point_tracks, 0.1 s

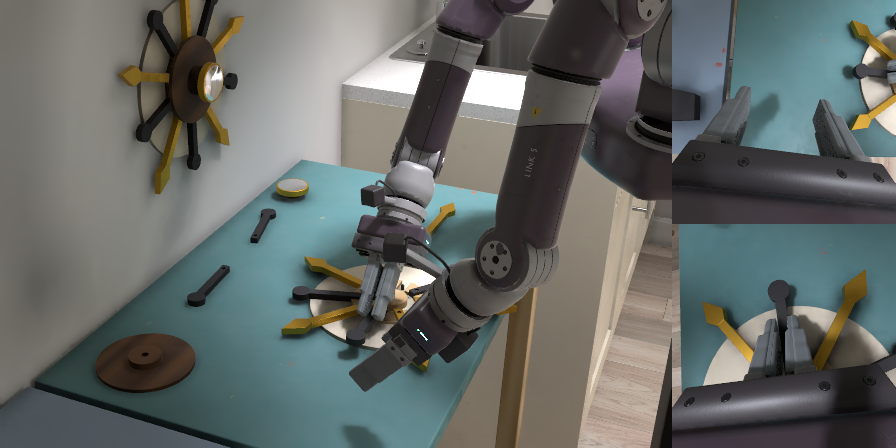R 49 115 1318, -30 92 -24, -91 -20 37, 11. L 51 151 1093, -57 53 63, 49 -39 78, 70. Base. Camera 1550, 1 -89 -45
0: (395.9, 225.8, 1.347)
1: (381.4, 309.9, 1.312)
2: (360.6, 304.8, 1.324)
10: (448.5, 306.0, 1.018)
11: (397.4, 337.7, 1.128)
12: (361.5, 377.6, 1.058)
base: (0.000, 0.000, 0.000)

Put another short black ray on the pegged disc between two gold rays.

0: (395.9, 229.4, 1.348)
1: (377.7, 312.6, 1.315)
2: (364.2, 309.2, 1.323)
10: (448.6, 305.9, 1.018)
11: (397.5, 337.7, 1.128)
12: (361.6, 377.6, 1.058)
